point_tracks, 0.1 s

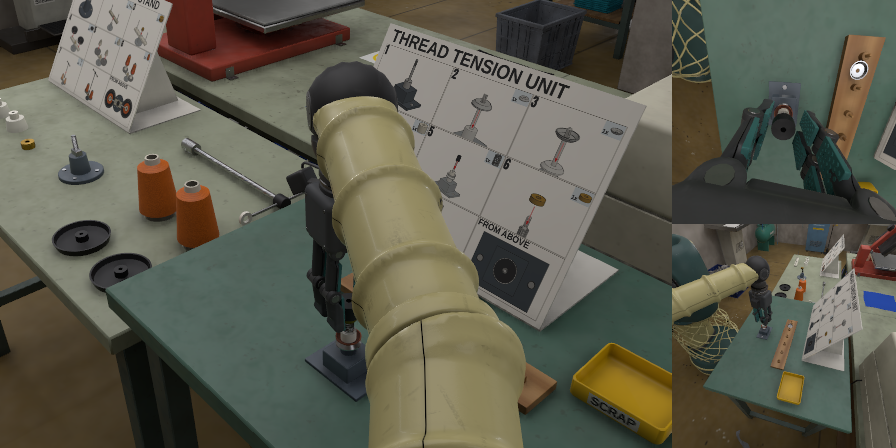R 15 84 818, 0 84 55, 87 -27 41, 37. Camera 620, 0 -84 -54
0: (349.2, 207.0, 0.753)
1: (325.6, 306.7, 0.807)
2: (370.1, 290.7, 0.830)

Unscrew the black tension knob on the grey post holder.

0: (349.4, 207.2, 0.753)
1: (333.7, 304.0, 0.811)
2: (362.6, 293.5, 0.826)
